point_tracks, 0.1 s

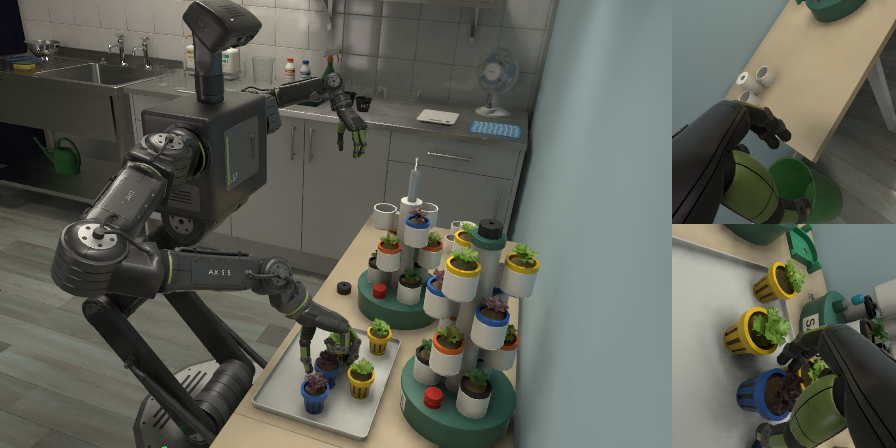R -14 268 992, 7 98 17, 93 -12 35, 64, tips 15 7 124, 24 86 125, 6 86 126, -10 41 66, -22 39 59. L 43 -244 1690, -5 90 44, -66 -36 66, 62, tips 15 -9 125, 24 -85 125, 6 -85 125, -10 -40 66, -21 -39 59. Base. Camera 734, 6 -90 -44
0: (323.4, 302.1, 0.971)
1: (307.3, 366.0, 0.977)
2: (347.4, 356.6, 1.007)
3: (0.015, 0.007, 0.124)
4: (0.024, 0.086, 0.125)
5: (0.006, 0.086, 0.126)
6: (-0.010, 0.041, 0.066)
7: (-0.022, 0.039, 0.059)
10: (350.4, 113.4, 1.637)
11: (339.8, 146.1, 1.717)
12: (356.5, 152.7, 1.663)
13: (0.015, -0.009, 0.125)
14: (0.024, -0.085, 0.125)
15: (0.006, -0.085, 0.125)
16: (-0.010, -0.040, 0.066)
17: (-0.021, -0.039, 0.059)
base: (0.000, 0.000, 0.000)

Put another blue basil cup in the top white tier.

0: (323.2, 303.7, 0.972)
1: (307.2, 367.6, 0.978)
2: (347.3, 358.1, 1.008)
5: (0.006, 0.087, 0.125)
7: (-0.021, 0.039, 0.059)
10: (350.4, 113.4, 1.638)
11: (339.8, 146.1, 1.717)
12: (356.5, 152.7, 1.663)
13: (0.015, -0.008, 0.125)
14: (0.024, -0.086, 0.125)
